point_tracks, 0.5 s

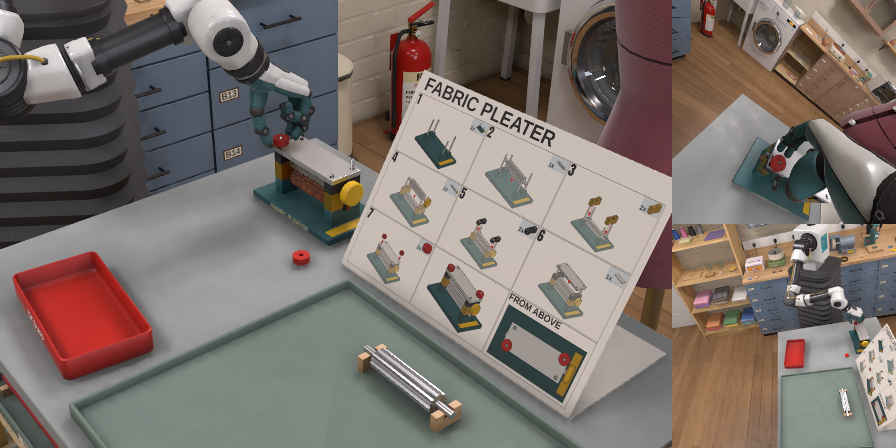R -88 -142 1511, 0 85 52, 79 -32 52, 33, tips 15 24 124, 24 72 126, 6 71 125, -10 41 62, -22 40 56. Base. Camera 786, 0 -85 -52
0: (276.4, 60.0, 1.449)
1: (264.8, 136.9, 1.497)
2: (292.4, 127.9, 1.525)
3: (0.015, 0.024, 0.124)
4: (0.024, 0.072, 0.126)
5: (0.006, 0.071, 0.125)
6: (-0.010, 0.041, 0.062)
7: (-0.022, 0.040, 0.056)
base: (0.000, 0.000, 0.000)

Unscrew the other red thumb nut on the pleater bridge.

0: (276.1, 59.8, 1.450)
1: (263.7, 129.6, 1.520)
2: (294.3, 134.4, 1.505)
4: (0.024, 0.070, 0.126)
6: (-0.010, 0.041, 0.066)
7: (-0.022, 0.040, 0.058)
